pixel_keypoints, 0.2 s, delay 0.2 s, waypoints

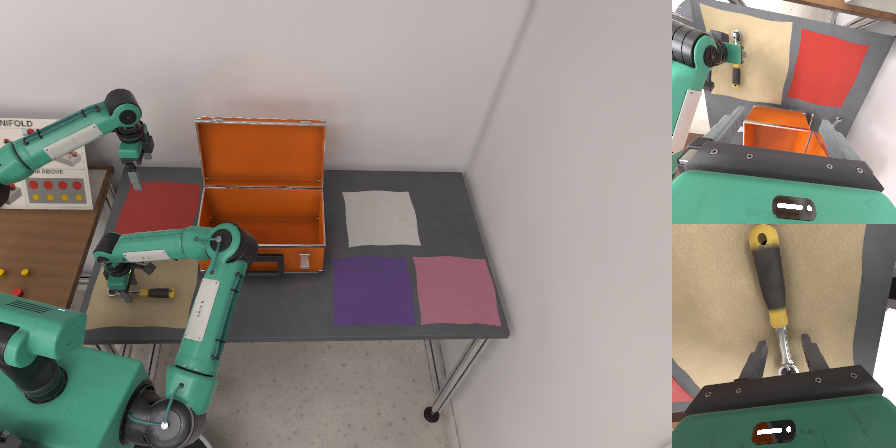R -611 198 1473, -8 63 77, 3 78 -63, 50. L -529 -147 1358, -7 64 76, -3 -77 64, 110. Base. Camera 1329, 8 -64 -77

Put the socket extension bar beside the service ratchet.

R285551478298571480292602479 L297368500312395500302444500
